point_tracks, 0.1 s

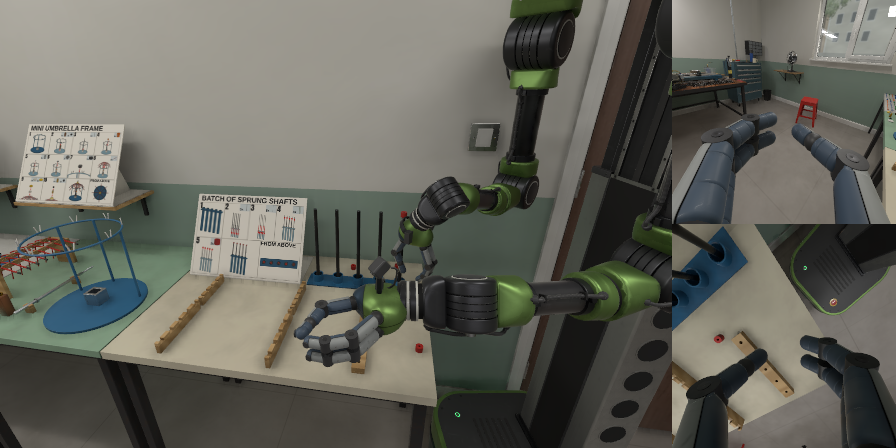R 203 127 879, 2 91 41, 76 25 -60, 35, tips 0 -27 145, 12 26 147, -12 25 146. L -34 155 446, -87 28 -40, -48 -31 82, 16, tips 0 17 146, 12 -16 147, -12 -16 146. Base. Camera 1364, -2 -92 -40
0: (414.7, 230.0, 0.830)
1: (401.9, 267.2, 0.895)
2: (420.5, 274.2, 0.862)
3: (0.000, -0.027, 0.145)
4: (0.012, 0.026, 0.147)
5: (-0.012, 0.025, 0.146)
10: (381.9, 303.8, 0.495)
11: (304.7, 329.8, 0.461)
12: (315.9, 345.7, 0.432)
13: (0.000, 0.017, 0.146)
14: (0.012, -0.016, 0.147)
15: (-0.012, -0.016, 0.146)
base: (0.000, 0.000, 0.000)

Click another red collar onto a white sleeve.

0: (419.8, 257.6, 0.801)
1: (406.3, 294.3, 0.866)
2: (425.8, 302.4, 0.833)
10: (381.9, 303.9, 0.495)
11: (304.7, 329.8, 0.461)
12: (315.9, 345.8, 0.431)
15: (-0.012, -0.015, 0.146)
